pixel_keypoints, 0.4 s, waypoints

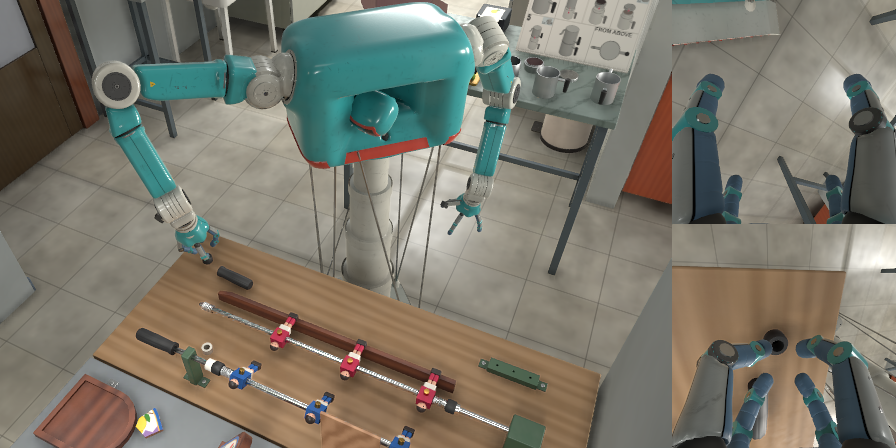R -345 60 1585, 14 49 86, 92 -38 7, 34, tips 0 -24 123, 24 0 123, 0 24 123, -24 0 123. L 426 -23 2071, -9 45 89, -80 -56 21, 126, tips 0 73 123, 73 0 123, 0 -73 123, -73 0 123. Base. Camera 2032, -1 -71 -70

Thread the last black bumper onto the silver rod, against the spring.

R355516523360555521382542521t500500500i500500500m500500500r500500500 L633463500
